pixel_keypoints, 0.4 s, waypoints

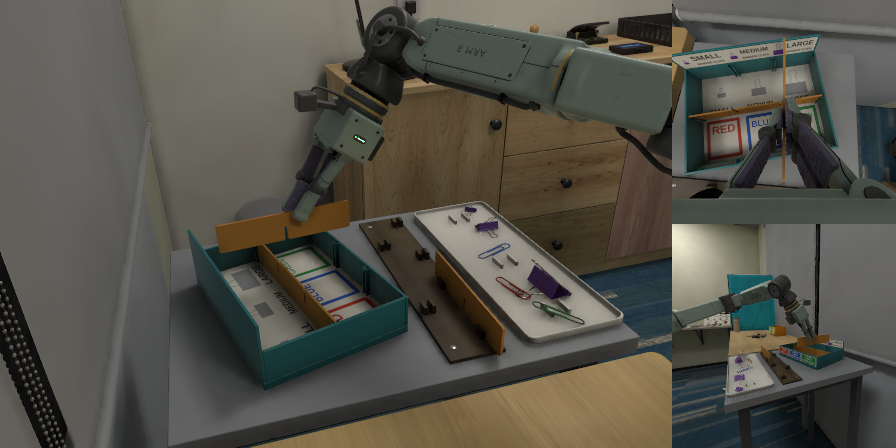R -46 -23 752, -51 83 22, -33 -42 85, 2. Base. Camera 441, -5 -89 -46

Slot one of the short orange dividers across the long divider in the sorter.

R499375519461496508455489502 B500500500
